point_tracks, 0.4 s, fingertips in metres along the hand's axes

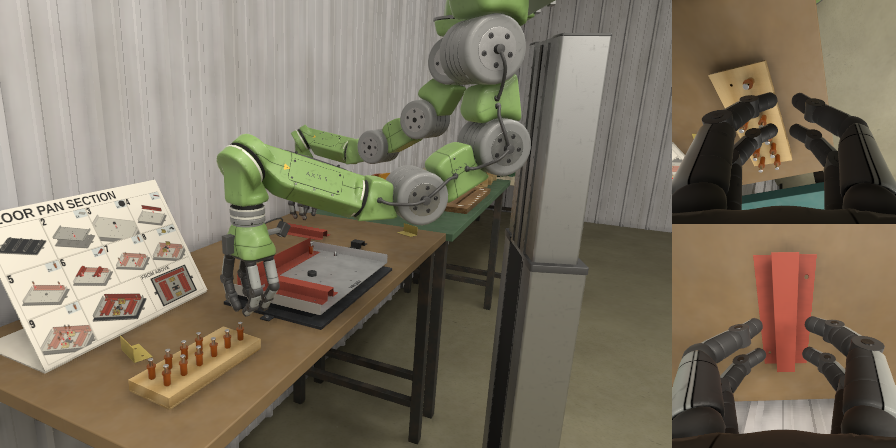R -107 -36 1732, -1 97 26, -47 22 -85, 42, tips 18 -29 146, 18 29 146, -18 28 147, -18 -29 147. L -153 141 907, -2 96 27, 71 20 -67, 14, tips 19 15 146, 18 -15 147, -18 -14 146, -18 14 146. Base. Camera 1352, 2 -96 -27
0: (303.4, 177.7, 1.702)
1: (308.3, 210.7, 1.759)
2: (298.7, 214.4, 1.706)
3 thumb: (0.018, -0.029, 0.146)
4 index: (0.018, 0.029, 0.146)
5 middle: (-0.018, 0.028, 0.147)
6 ring: (-0.018, -0.029, 0.147)
10: (247.4, 237.9, 0.875)
11: (255.1, 305.0, 0.895)
12: (243.8, 299.3, 0.918)
13 thumb: (0.019, 0.015, 0.146)
14 index: (0.018, -0.015, 0.147)
15 middle: (-0.018, -0.014, 0.146)
16 ring: (-0.018, 0.014, 0.146)
base: (0.000, 0.000, 0.000)

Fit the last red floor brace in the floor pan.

0: (303.2, 179.3, 1.702)
1: (308.0, 212.1, 1.760)
2: (298.4, 215.9, 1.708)
5 middle: (-0.018, 0.028, 0.146)
10: (247.4, 238.1, 0.874)
11: (255.2, 305.4, 0.894)
12: (243.9, 299.6, 0.917)
14 index: (0.018, -0.014, 0.147)
